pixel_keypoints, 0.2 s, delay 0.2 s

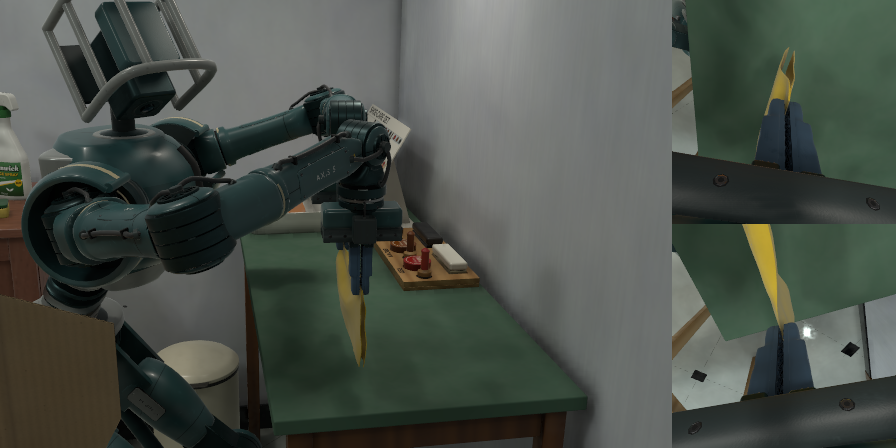R 35 89 1127, -1 96 29, 99 -2 10, 2. L 13 30 1317, -1 96 29, 99 -2 10, 2. Base. Camera 584, 1 -96 -29

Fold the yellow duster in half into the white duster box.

R513441520506559520518558518 L509397517512499517502499518 B500500500
